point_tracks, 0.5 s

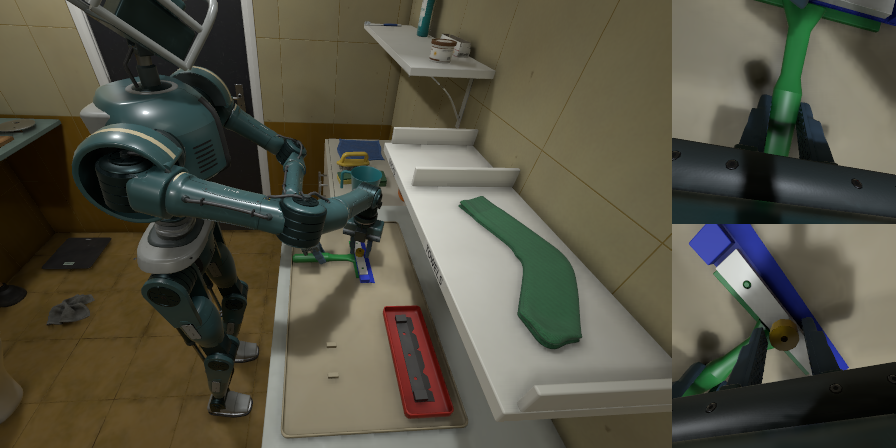R 75 85 958, -5 78 63, 95 22 -20, 37. L -46 99 952, 36 69 63, 10 64 -76, 26. Base. Camera 704, 5 -77 -63
0: (363.4, 220.2, 0.883)
1: (350.3, 248.2, 0.964)
2: (367.9, 252.6, 0.952)
10: (304.0, 228.4, 0.877)
11: (320.7, 260.4, 0.934)
12: (319.8, 249.6, 0.970)
base: (0.000, 0.000, 0.000)

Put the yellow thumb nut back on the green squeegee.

0: (363.4, 220.2, 0.882)
1: (353.3, 254.9, 0.941)
2: (364.8, 246.0, 0.974)
10: (303.9, 228.4, 0.876)
11: (320.5, 257.1, 0.944)
12: (320.1, 252.5, 0.959)
